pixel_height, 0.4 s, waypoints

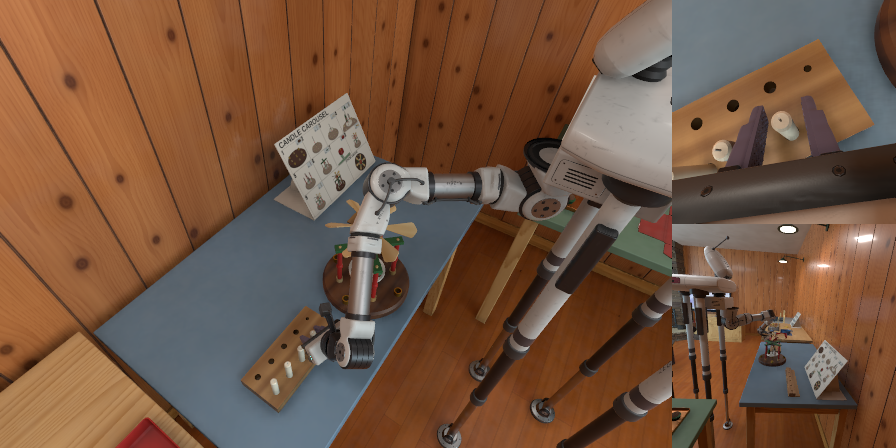R -60 925 496, -46 70 55, 77 0 64, 34. Base. Camera 990, 0 72 70, 100 0 0

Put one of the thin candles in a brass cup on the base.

R310334063499501500466
